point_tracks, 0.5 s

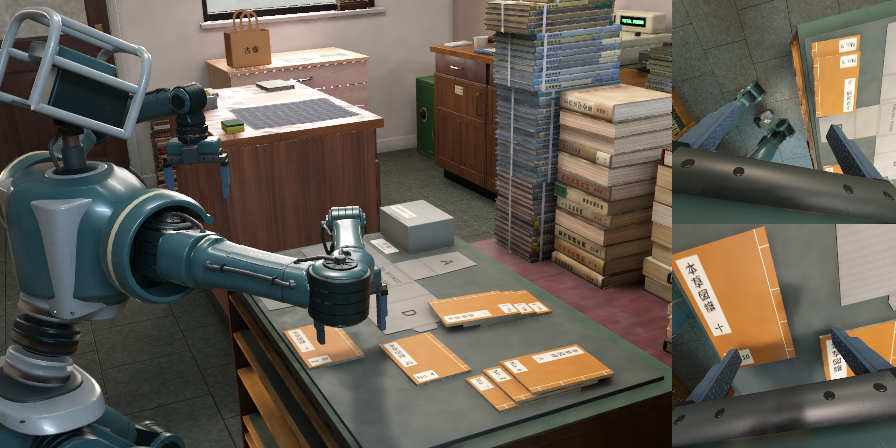R 29 197 1439, 5 94 33, 93 -17 32, 110. L -302 -69 1712, 5 94 34, 100 -2 -8, 110. Base. Camera 726, -5 -94 -34
0: (347.5, 269.3, 1.399)
1: (317.7, 336.2, 1.418)
2: (382.6, 321.6, 1.459)
10: (192.0, 138.6, 1.671)
11: (227.2, 190.8, 1.707)
12: (169.3, 192.4, 1.717)
base: (0.000, 0.000, 0.000)

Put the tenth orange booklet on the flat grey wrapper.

0: (317.0, 270.2, 1.423)
1: (287.8, 335.8, 1.442)
2: (352.5, 321.7, 1.484)
10: (192.1, 138.6, 1.671)
11: (227.2, 190.8, 1.707)
12: (169.4, 192.5, 1.717)
